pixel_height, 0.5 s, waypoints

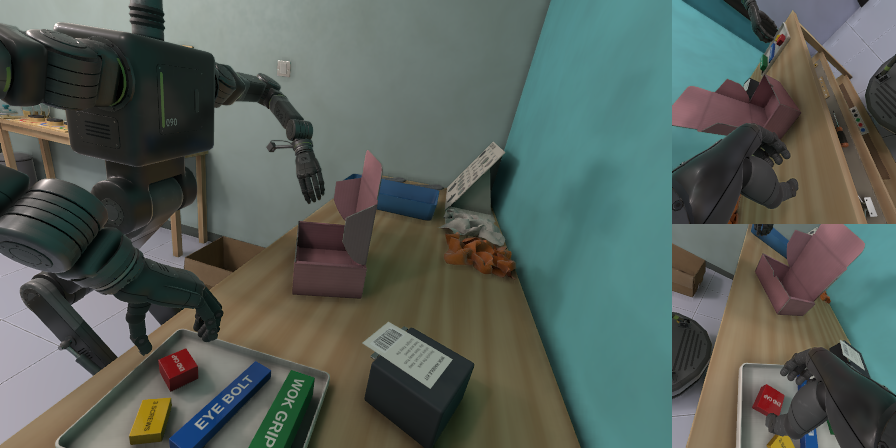R -192 349 376, 0 100 0, 74 0 67, 58, tips 15 11 124, 21 83 126, 4 84 125, -12 84 122, -27 86 110. L -44 320 1006, 35 94 3, -7 0 100, 29, tips 15 -25 124, 21 -69 125, 4 -69 125, -13 -70 121, -27 -72 109. Base. Camera 423, 5 37 93, 99 -12 0

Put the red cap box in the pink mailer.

R176360024500495500501t500499500i500500500r500500500l500500500 L309196103500500500501t500500500i500500500m500500500r500499500l500500500 B500500500
